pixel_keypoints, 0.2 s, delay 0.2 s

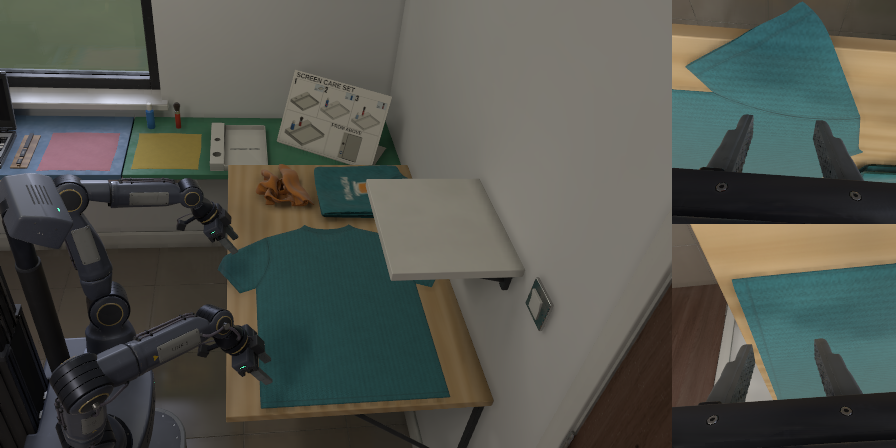R -174 361 1533, 46 63 63, -13 -65 75, 54. L -311 57 1871, 45 65 61, -10 -65 76, 54. Base. Camera 2172, 9 -76 -64

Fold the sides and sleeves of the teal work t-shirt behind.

R408700510430754513429723508 L377504512397533511396554515
